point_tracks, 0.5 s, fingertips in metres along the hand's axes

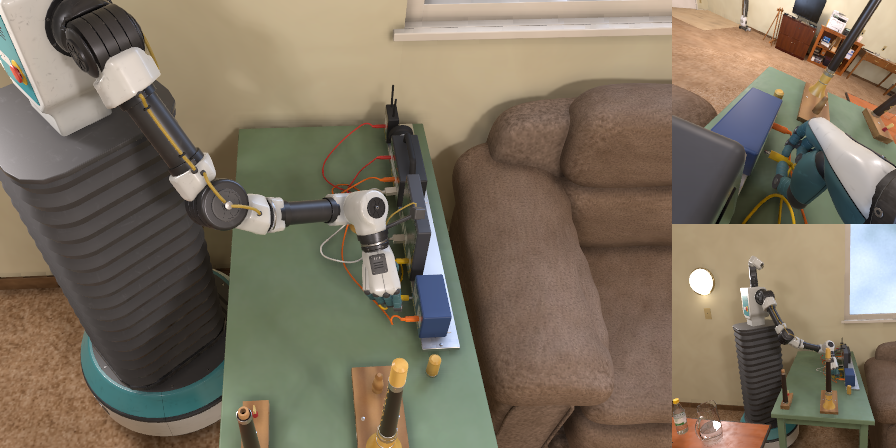R 134 166 1337, 28 64 71, 2 74 -67, 1, tips 19 35 106, 19 56 108, 7 45 63, -10 43 56, -22 42 51. Base. Camera 1922, 1 -65 -76
0: (384.2, 267.0, 1.251)
1: (396.3, 295.8, 1.344)
2: (397.1, 303.7, 1.330)
3 thumb: (0.019, 0.035, 0.106)
4 index: (0.019, 0.056, 0.108)
5 middle: (0.007, 0.045, 0.063)
6 ring: (-0.010, 0.043, 0.056)
7 little: (-0.022, 0.042, 0.051)
base: (0.000, 0.000, 0.000)

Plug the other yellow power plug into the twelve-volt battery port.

0: (387.5, 266.4, 1.252)
1: (399.4, 295.3, 1.344)
2: (400.2, 302.9, 1.331)
3 thumb: (0.020, 0.039, 0.105)
4 index: (0.020, 0.052, 0.106)
7 little: (-0.021, 0.042, 0.051)
